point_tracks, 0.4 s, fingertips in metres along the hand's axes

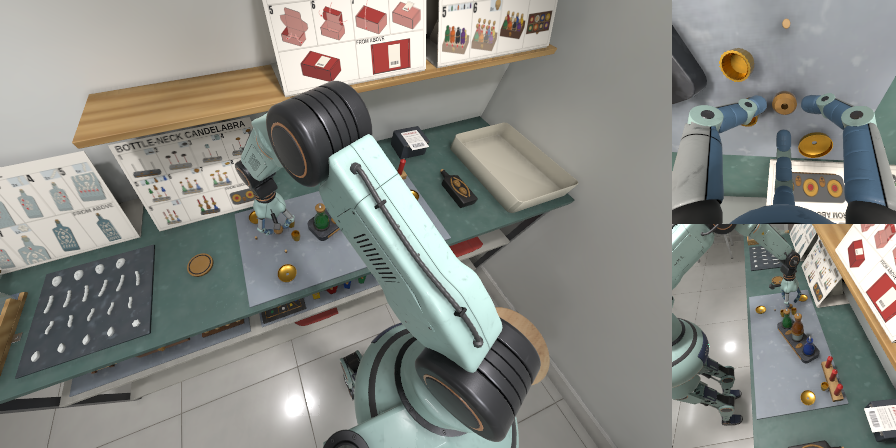R -199 1 814, 0 54 84, -99 -9 6, 43, tips 0 -29 146, 25 15 146, -26 15 147. Base. Head -20 57. Camera 746, 0 -54 -84
0: (267.2, 201.2, 0.713)
1: (284.9, 224.2, 0.812)
2: (266.5, 222.6, 0.816)
3 thumb: (0.000, -0.029, 0.146)
4 index: (0.025, 0.015, 0.146)
5 middle: (-0.026, 0.015, 0.147)
base: (0.000, 0.000, 0.000)
head: (-0.353, 0.997)

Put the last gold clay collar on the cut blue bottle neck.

0: (267.9, 202.7, 0.719)
1: (285.2, 225.3, 0.818)
2: (267.0, 223.7, 0.821)
3 thumb: (0.000, -0.029, 0.147)
4 index: (0.025, 0.015, 0.147)
5 middle: (-0.026, 0.014, 0.147)
